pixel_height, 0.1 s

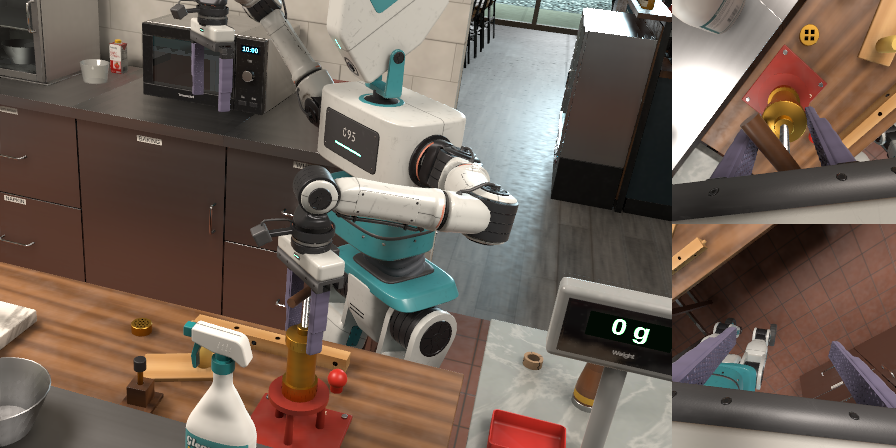R -242 481 1656, 0 100 0, -55 0 83, 128. L 8 686 1033, 0 100 0, -54 0 84, 58. Camera 885, 4 42 91, 100 -9 0

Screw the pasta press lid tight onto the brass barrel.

R210096404500500500500 L303334199500508500540
